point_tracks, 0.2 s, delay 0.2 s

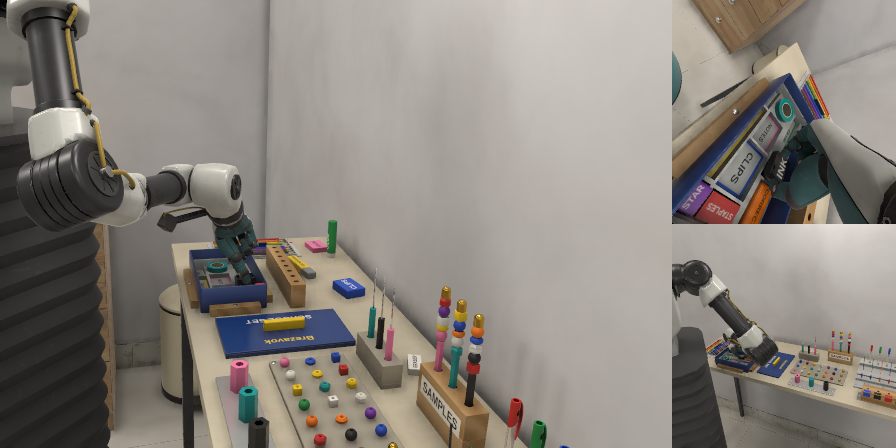R -179 99 1223, 35 89 27, -31 -16 94, 19, tips 15 23 124, 15 70 125, 6 45 63, -10 42 56, -22 42 51. Base. Camera 494, 5 -95 -29
0: (217.2, 218.4, 1.190)
1: (244.2, 276.5, 1.205)
2: (240.6, 271.7, 1.241)
3: (0.015, 0.023, 0.124)
4: (0.015, 0.070, 0.125)
5: (0.006, 0.045, 0.063)
6: (-0.010, 0.042, 0.056)
7: (-0.022, 0.042, 0.051)
base: (0.000, 0.000, 0.000)

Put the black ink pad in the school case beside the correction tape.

0: (217.2, 218.3, 1.190)
1: (244.5, 276.9, 1.202)
2: (240.3, 271.2, 1.245)
3: (0.014, 0.019, 0.124)
4: (0.015, 0.074, 0.125)
6: (-0.011, 0.042, 0.056)
7: (-0.021, 0.041, 0.052)
